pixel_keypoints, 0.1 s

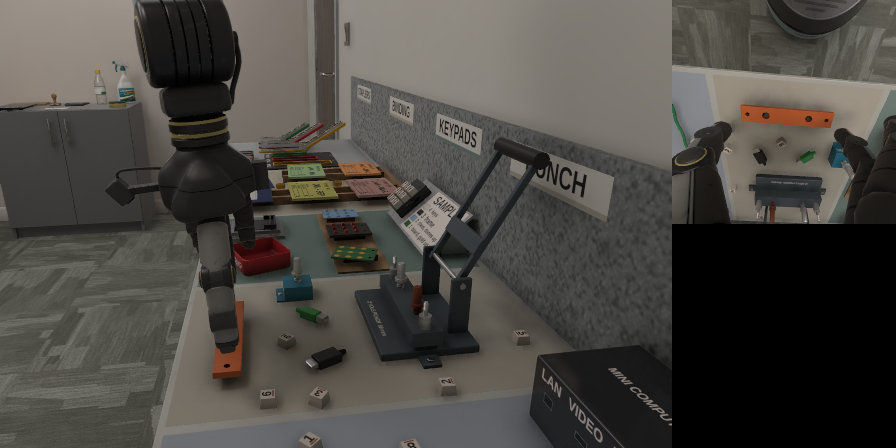R -128 81 598, 7 94 34, -18 -33 93, 142, tips 0 -84 176, 30 124 157, 0 81 178, -30 126 156. Camera 351, -1 -94 -33

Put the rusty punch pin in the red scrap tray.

R372440486396633509390548480t500509500i500500500m500490500r500499501
